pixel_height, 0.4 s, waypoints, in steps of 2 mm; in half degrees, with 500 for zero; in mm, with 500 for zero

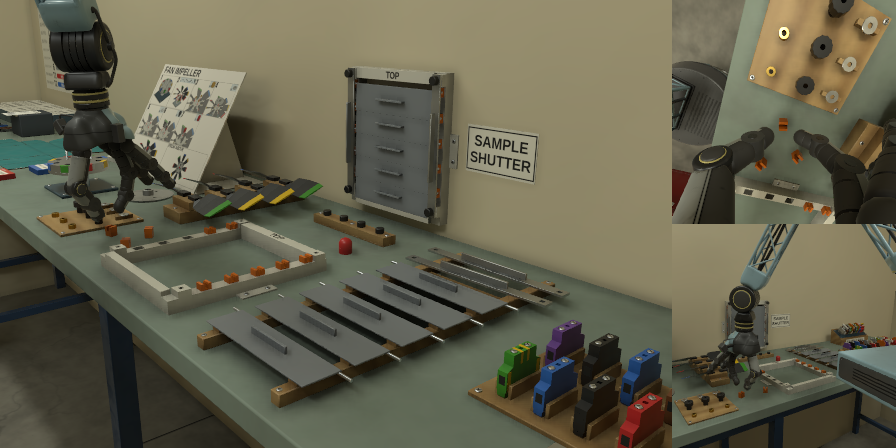R -413 316 1169, 4 100 5, 54 -6 84, 25, tips 0 -25 176, 30 125 157, 0 23 178, -30 124 157. Camera 1225, 0 29 96, 100 0 0

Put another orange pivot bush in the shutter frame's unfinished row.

R109213446500500500496t500501500i500501500m500500500r500501500
